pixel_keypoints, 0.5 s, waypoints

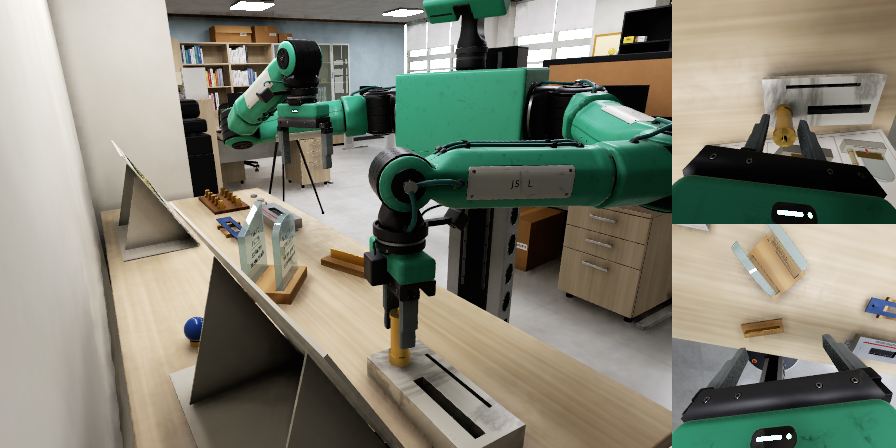R -66 -138 934, 4 95 31, -78 -17 60, 110. L 86 143 584, 4 95 31, 26 29 -92, 42. Camera 411, -4 -95 -31

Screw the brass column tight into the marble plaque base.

R466319500492408500448401500 L563533501584657541539653463
